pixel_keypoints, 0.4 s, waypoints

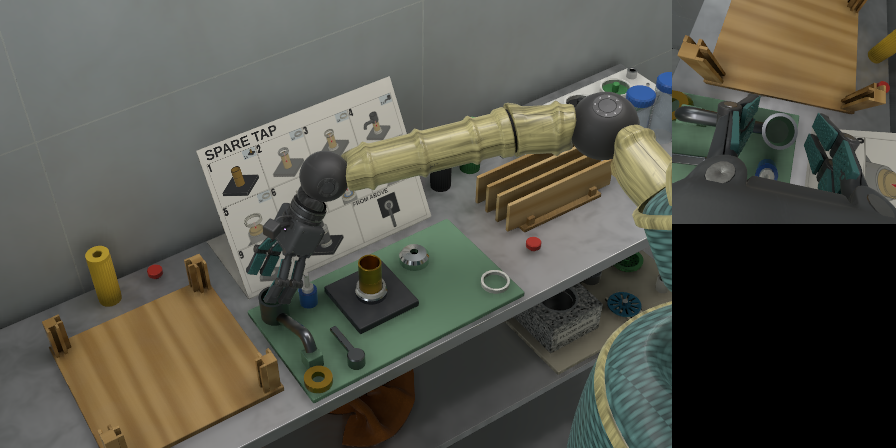R -119 104 1803, -43 80 41, -44 -58 68, 70. Camera 1390, -5 -74 -67

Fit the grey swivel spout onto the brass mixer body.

R458507500441610500420564500
